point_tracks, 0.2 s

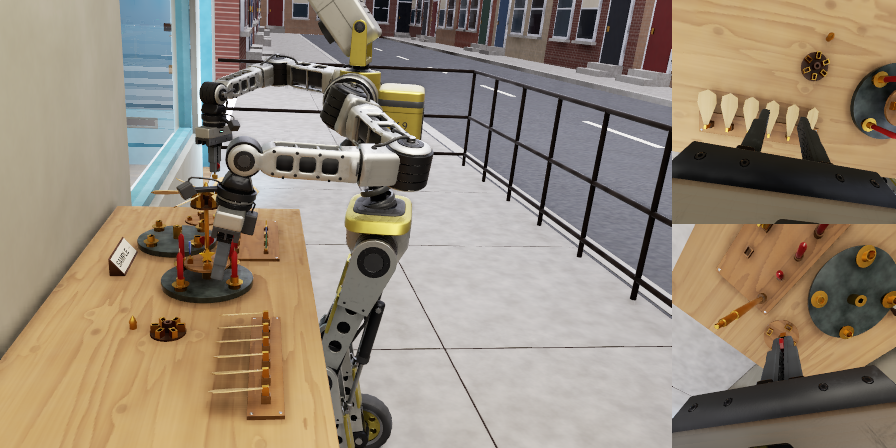R -346 -161 1733, -5 95 32, -44 27 -86, 3. L -209 77 1090, -26 92 30, -6 -32 94, 40. Base. Camera 610, 5 -94 -33
0: (213.1, 124.7, 1.695)
1: (216.3, 165.8, 1.743)
2: (211.4, 167.4, 1.723)
10: (232.5, 203.9, 1.054)
11: (220.5, 259.5, 1.118)
12: (216.4, 272.6, 1.062)
base: (0.000, 0.000, 0.000)

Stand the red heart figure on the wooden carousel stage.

0: (203.4, 123.7, 1.742)
1: (205.4, 163.7, 1.791)
2: (202.7, 165.2, 1.772)
10: (232.6, 203.6, 1.054)
11: (220.6, 259.2, 1.119)
12: (216.5, 272.3, 1.062)
